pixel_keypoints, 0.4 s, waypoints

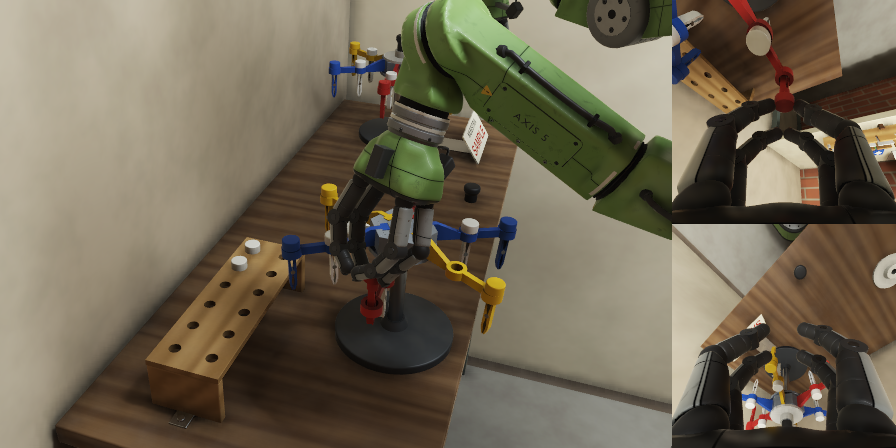R 262 -295 1280, -3 85 52, -86 25 -45, 29, tips 18 -23 146, 18 23 146, -18 23 146, -18 -23 147. L 31 47 736, -32 91 26, 69 41 -60, 18, tips 18 17 147, 18 -17 146, -18 -9 143, -18 7 143. Base. Camera 647, 3 -85 -52

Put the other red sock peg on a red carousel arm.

R647167500646261499628267501t500500500i500500500m500500500r500500500 L564440520534597526519583513t500493498i501509497m500500500r500500500 B500500500
